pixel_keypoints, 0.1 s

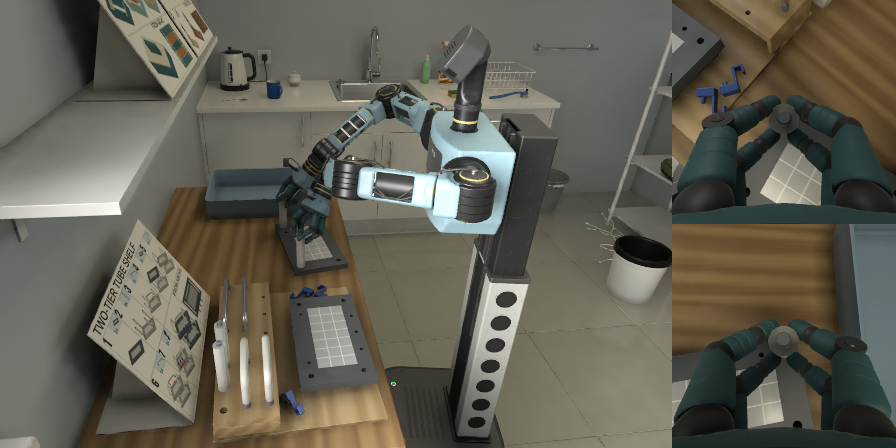R -177 -80 1628, -65 70 30, -14 -49 86, 7, tips 19 -12 130, 19 12 130, -19 10 130, -19 -11 131. L -103 37 1422, -45 89 -4, -74 -35 58, 4, tips 19 10 130, 19 -11 130, -19 -11 130, -19 11 130. Base. Camera 859, 2 -87 -49

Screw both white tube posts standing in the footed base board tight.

R469427493447465503448462497t500511495i500483491m500483491r500517491 L486466494464516498466518501t500491496i500514493m500514493r500486494 B500500500
